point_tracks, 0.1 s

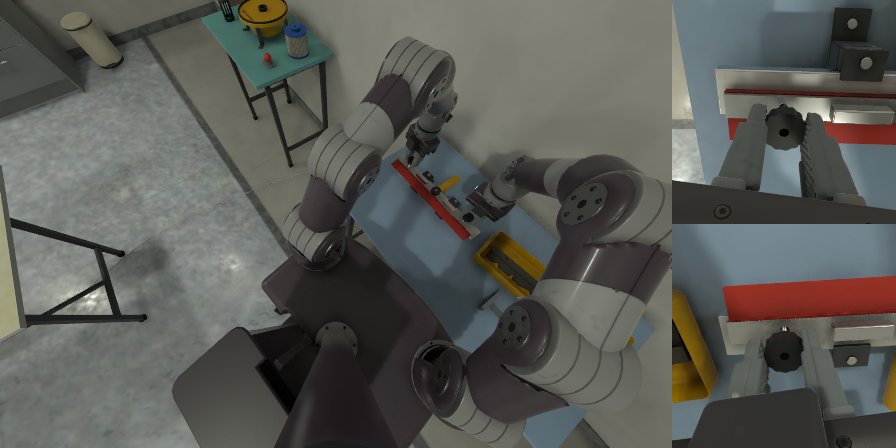R 411 -24 689, 0 38 92, -66 -69 28, 28. L 263 -221 770, 1 38 93, 44 83 -34, 28. Base. Camera 734, 0 -38 -93
0: (494.3, 196.2, 0.578)
1: (475.2, 220.8, 0.682)
2: (462.1, 210.0, 0.696)
10: (424.1, 132.3, 0.659)
11: (415.4, 163.8, 0.762)
12: (407.7, 153.6, 0.779)
base: (0.000, 0.000, 0.000)

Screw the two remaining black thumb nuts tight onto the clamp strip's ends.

0: (493.2, 197.3, 0.581)
1: (472.8, 220.3, 0.687)
2: (462.7, 212.0, 0.698)
10: (423.7, 133.3, 0.663)
11: (414.3, 163.4, 0.768)
12: (408.2, 155.4, 0.780)
